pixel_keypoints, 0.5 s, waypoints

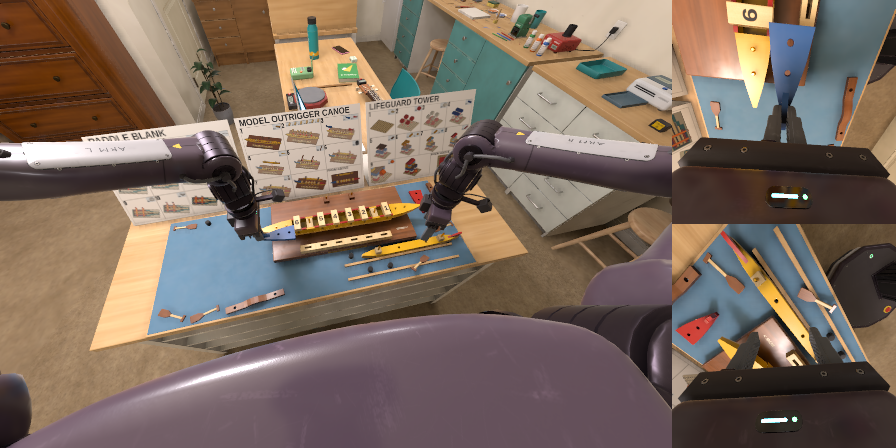R 266 6 658, 0 54 84, -32 79 -52, 68. L -219 31 639, 0 55 84, 20 82 -54, 7. Base. Camera 684, 0 -54 -84

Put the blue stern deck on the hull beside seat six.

R605463500 L406475535421515534421508526 B500500500
